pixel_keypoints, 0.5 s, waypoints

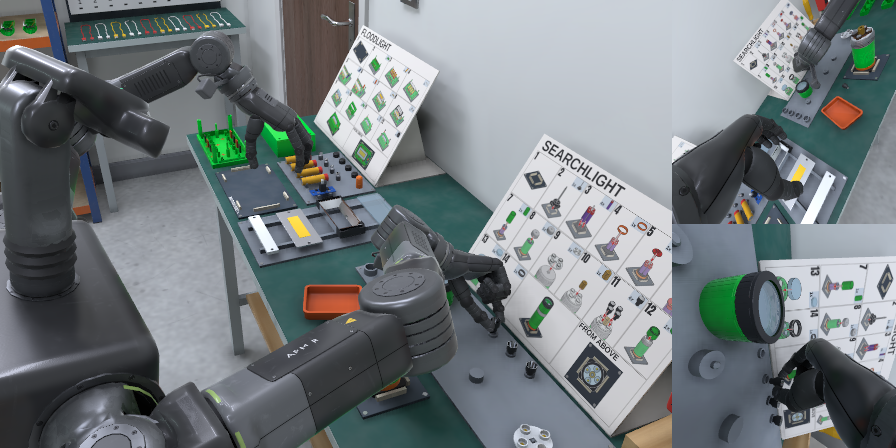R 260 156 1060, 46 89 -5, 75 -36 56, 4, tips 15 33 125, 16 60 126, 7 44 68, -10 41 61, -21 40 55. L -108 -111 1176, 1 85 53, -99 -7 13, 68, tips 15 -5 125, 21 -89 126, 4 -88 125, -12 -89 122, -28 -91 109. Base. Camera 1533, 0 -85 -53

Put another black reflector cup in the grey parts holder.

R621547504651646505658639503t500505499i500496499m500500501r500500500l500500500 L436315500t500500500i500499500m500500500r500500500l500500500 B500500500
